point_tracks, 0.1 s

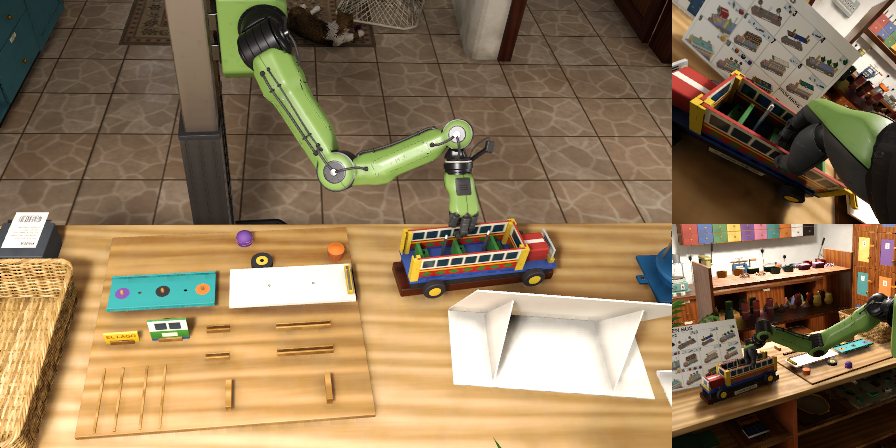R 288 11 1469, -6 70 71, 12 71 -70, 7, tips 14 34 124, 24 55 125, 6 56 125, -10 43 55. Base. Camera 1172, 4 -70 -72
0: (469.7, 189.5, 1.384)
1: (457.5, 223.7, 1.478)
2: (460.5, 231.9, 1.460)
3: (0.014, 0.034, 0.124)
4: (0.024, 0.055, 0.125)
5: (0.006, 0.056, 0.125)
6: (-0.010, 0.043, 0.055)
base: (0.000, 0.000, 0.000)

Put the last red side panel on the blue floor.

0: (469.6, 189.6, 1.384)
1: (457.0, 222.2, 1.482)
2: (461.1, 233.6, 1.456)
3: (0.015, 0.030, 0.124)
4: (0.024, 0.062, 0.125)
5: (0.006, 0.062, 0.125)
6: (-0.010, 0.042, 0.060)
